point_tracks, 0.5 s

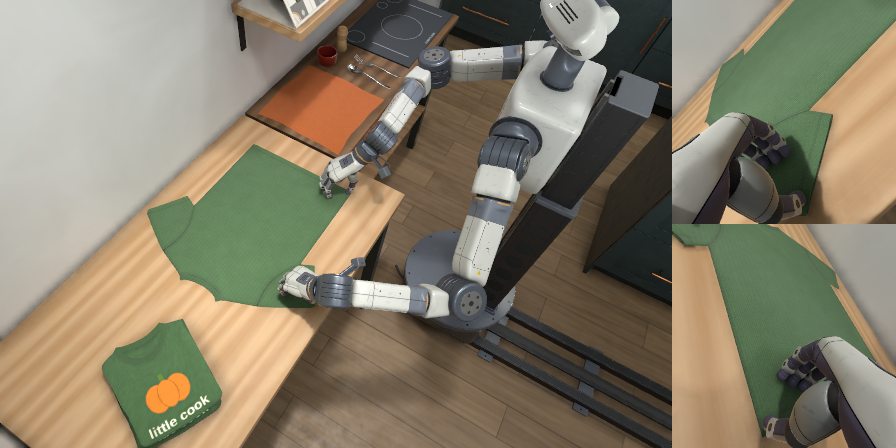R 10 -96 1394, -9 57 82, -96 16 -22, 41, tips 15 19 125, 21 75 125, 4 75 125, -12 76 122, -28 78 109. L -83 177 1202, -9 54 84, 73 61 -32, 41, tips 15 -19 124, 21 -75 125, 4 -75 125, -12 -76 122, -28 -78 109. Base. Camera 1917, 7 -56 -83
0: (342.2, 164.4, 1.296)
1: (347.9, 189.7, 1.400)
2: (328.3, 192.7, 1.387)
3: (0.015, 0.019, 0.125)
4: (0.021, 0.075, 0.125)
5: (0.004, 0.075, 0.125)
6: (-0.012, 0.076, 0.122)
7: (-0.028, 0.078, 0.109)
10: (304.5, 270.4, 1.101)
11: (311.2, 299.2, 1.192)
12: (294.7, 283.7, 1.212)
13: (0.015, -0.019, 0.124)
14: (0.021, -0.075, 0.125)
15: (0.004, -0.075, 0.125)
16: (-0.012, -0.076, 0.122)
17: (-0.028, -0.078, 0.109)
base: (0.000, 0.000, 0.000)

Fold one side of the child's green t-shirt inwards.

0: (342.1, 165.7, 1.300)
1: (347.9, 190.8, 1.405)
2: (328.3, 193.8, 1.392)
3: (0.015, 0.018, 0.125)
7: (-0.028, 0.077, 0.109)
10: (304.3, 271.7, 1.107)
11: (311.1, 300.3, 1.198)
12: (294.6, 284.8, 1.218)
13: (0.015, -0.019, 0.125)
17: (-0.028, -0.077, 0.109)
